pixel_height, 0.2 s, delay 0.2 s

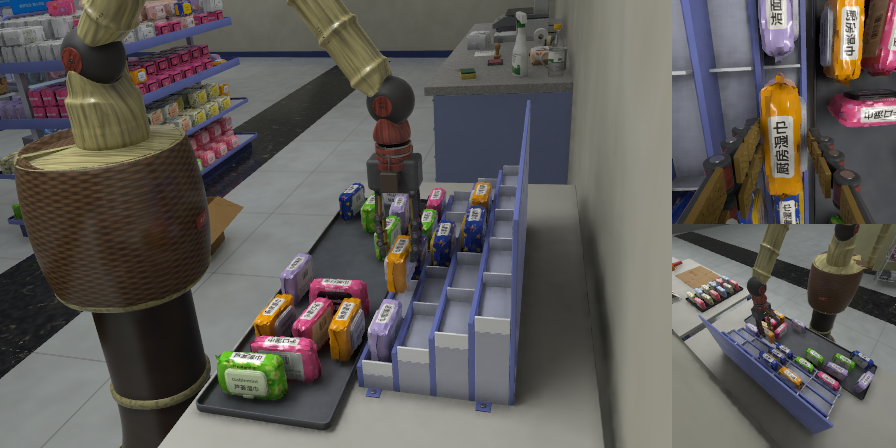R 71 511 1033, 0 100 0, -95 0 31, 44. Base. Camera 678, -4 40 92, 100 10 0

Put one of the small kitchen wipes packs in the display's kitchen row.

R399266124500500500497 B500500500
